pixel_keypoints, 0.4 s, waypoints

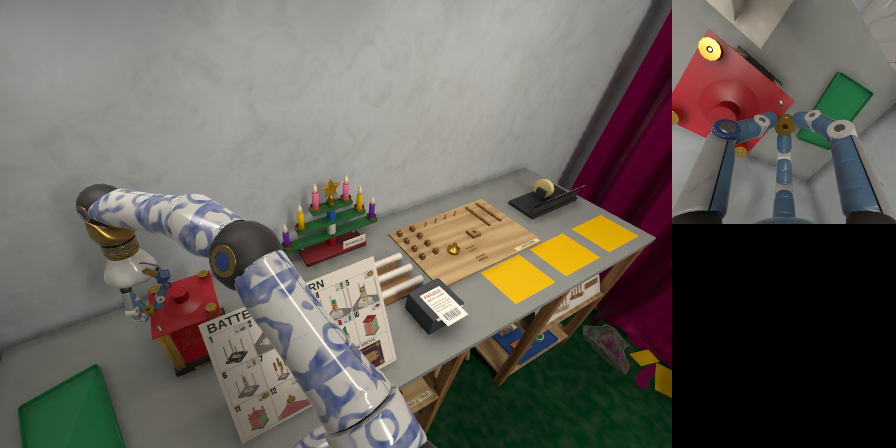R -405 181 712, 2 85 52, -79 33 -52, 20, tips 0 -17 147, 16 11 147, -15 9 146. Base. Camera 857, 0 -76 -65

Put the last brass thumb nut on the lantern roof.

R299577517324633514312642526t499507497i490494495m508497497 B500500500
